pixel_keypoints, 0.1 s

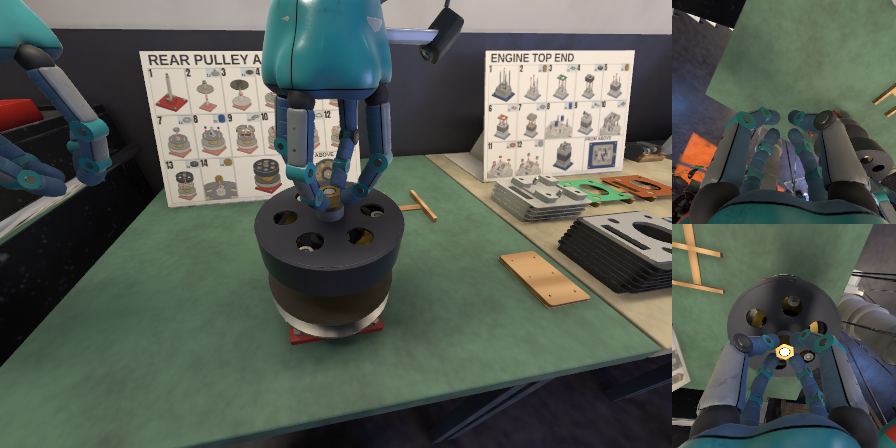R -6 -33 203, 0 79 61, -42 55 -72, 20, tips 0 -16 123, 17 0 123, 0 17 123, -17 0 123. L -226 -44 188, 1 79 61, -3 -61 79, 18, tips 0 15 123, 15 0 123, 0 -16 124, -15 0 123. Base. Head -9 38. Camera 269, 0 -79 -62

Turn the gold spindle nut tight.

R490169495492427520494466477t500496500i503500500m500503500r495500499 L101116499249409491212434510t500499500i500500501m500500500r500500500 B500500500
